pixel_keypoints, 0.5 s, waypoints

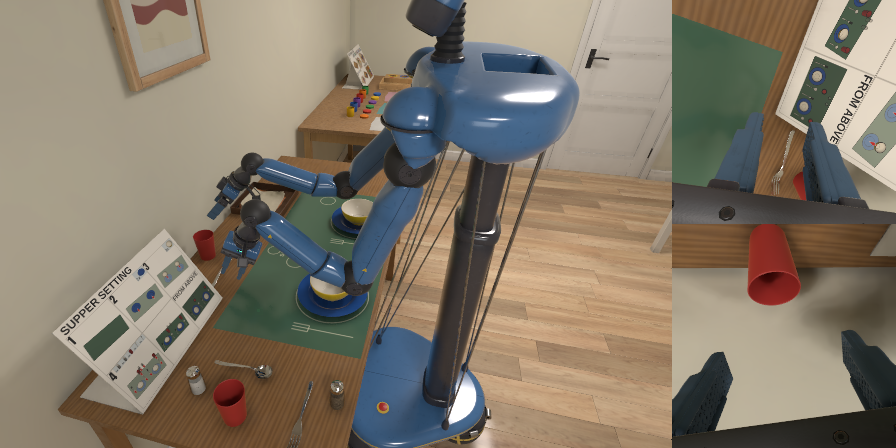R -423 -59 1395, -67 62 41, 1 56 -83, 93. L -295 134 1130, -41 71 57, -91 -37 -19, 35. Base. Camera 1719, -1 -83 -56

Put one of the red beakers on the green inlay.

R400474539 L412560543 B500500500
